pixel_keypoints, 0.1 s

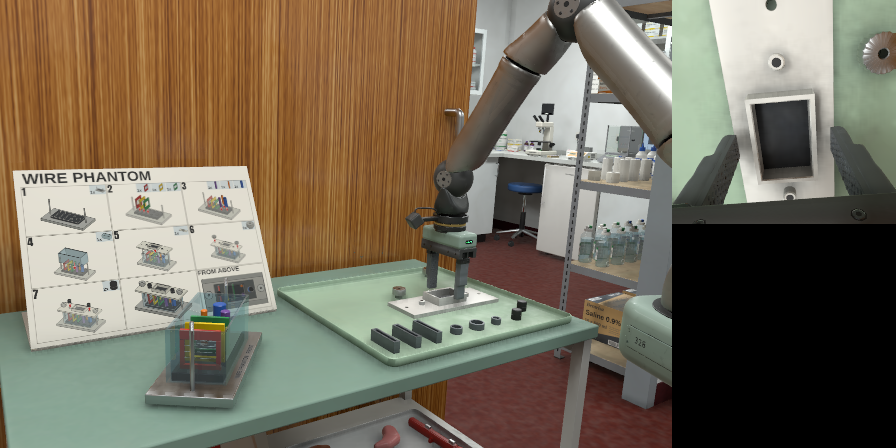R 222 129 1174, -4 98 19, -53 -18 83, 70. Base. Camera 1242, 4 -98 -19

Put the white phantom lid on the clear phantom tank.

R612515501623610502593591502
